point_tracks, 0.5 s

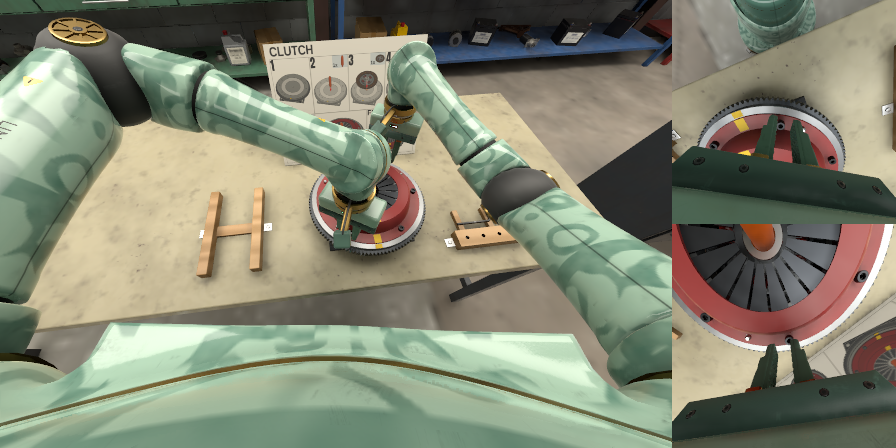R 135 -181 593, 0 49 87, -92 -35 19, 19. L 28 16 485, 0 49 87, -90 -39 21, 20. Base. Camera 529, 0 -49 -87
0: (397.2, 113.2, 0.488)
1: (393.3, 156.8, 0.589)
2: (379.1, 152.5, 0.596)
10: (351.6, 197.9, 0.380)
11: (339.5, 226.7, 0.489)
12: (356.3, 234.0, 0.480)
base: (0.000, 0.000, 0.000)

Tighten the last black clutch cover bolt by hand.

0: (396.9, 113.1, 0.488)
1: (393.0, 156.7, 0.589)
2: (378.8, 152.3, 0.597)
10: (356.2, 199.8, 0.379)
11: (343.3, 228.6, 0.487)
12: (360.5, 235.2, 0.480)
